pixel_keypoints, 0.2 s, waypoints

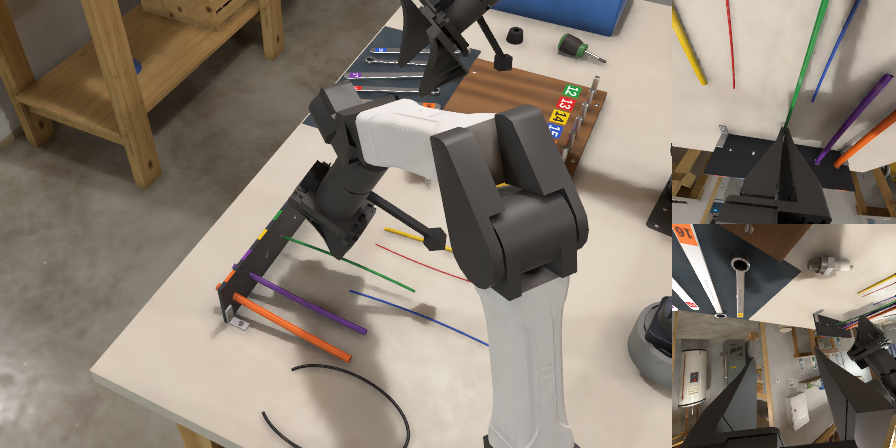R 121 -227 1103, -75 60 28, 34 70 -63, 75. L 5 38 979, -36 50 79, -45 65 -62, 3. Camera 780, -2 -68 -73

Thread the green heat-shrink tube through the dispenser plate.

R640198500565252500590305500 L537470501496544502503531499
